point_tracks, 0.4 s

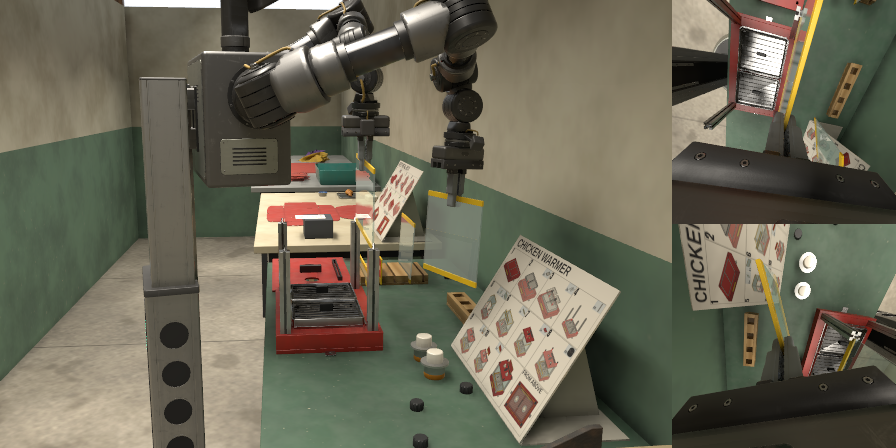R 263 -51 1385, -5 98 17, -88 3 -47, 3. L 70 -141 1514, 0 97 23, 100 -2 9, 4. Base. Camera 566, 0 -98 -20
0: (457.7, 146.0, 1.365)
1: (457.2, 200.2, 1.391)
2: (448.9, 200.3, 1.380)
10: (364.5, 114.9, 1.487)
11: (368.7, 164.8, 1.515)
12: (359.0, 164.9, 1.513)
base: (0.000, 0.000, 0.000)

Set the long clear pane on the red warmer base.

0: (457.6, 145.7, 1.366)
1: (456.5, 199.8, 1.390)
2: (449.3, 200.0, 1.381)
10: (363.6, 116.2, 1.496)
11: (367.3, 166.0, 1.521)
12: (359.2, 166.1, 1.519)
